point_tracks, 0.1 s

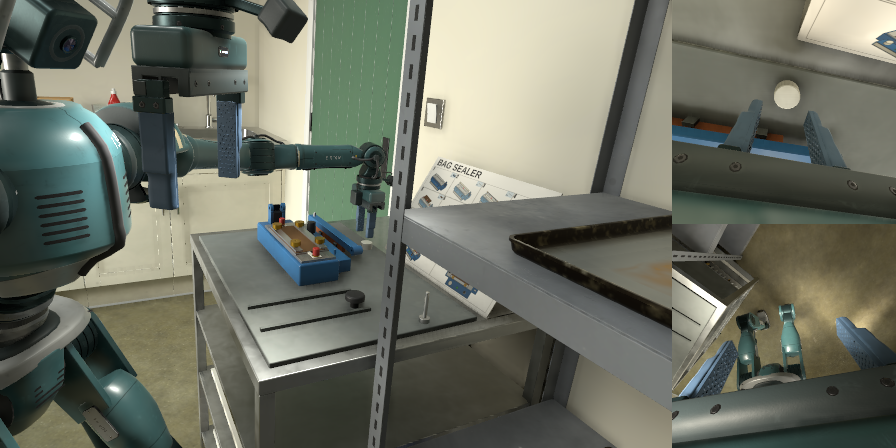R -121 -42 416, -5 95 31, -21 30 -93, 110. L 79 17 1287, -7 95 31, 41 31 -86, 48. Base. Camera 481, 5 -95 -31
0: (194.2, 31.9, 0.379)
1: (229.9, 163.5, 0.477)
2: (159.2, 193.8, 0.356)
10: (367.5, 186.8, 1.250)
11: (369.4, 233.1, 1.258)
12: (358.1, 225.3, 1.316)
base: (0.000, 0.000, 0.000)

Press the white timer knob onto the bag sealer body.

0: (193.7, 31.8, 0.379)
1: (229.5, 163.4, 0.477)
2: (158.6, 193.6, 0.356)
10: (370.3, 190.3, 1.253)
11: (372.6, 236.4, 1.262)
12: (361.2, 228.3, 1.320)
